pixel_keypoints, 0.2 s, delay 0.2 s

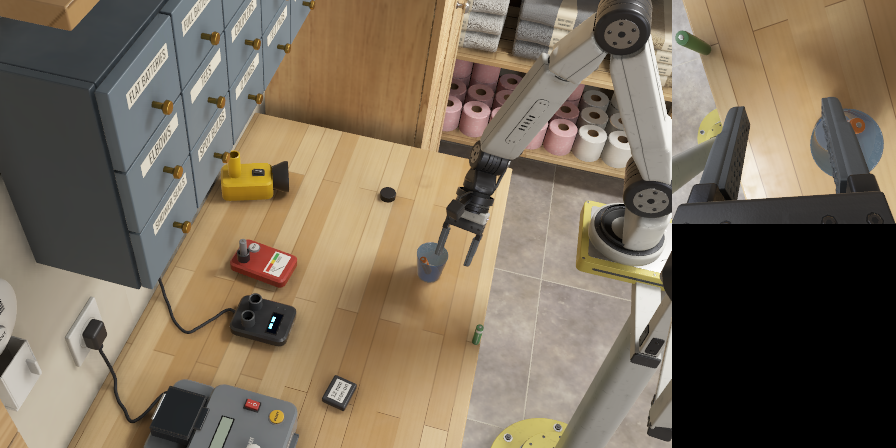R 219 56 1406, -30 93 23, -89 -36 27, 45. Camera 1190, 4 -67 -74

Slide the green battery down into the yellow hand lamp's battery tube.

R644479494650580487615571479
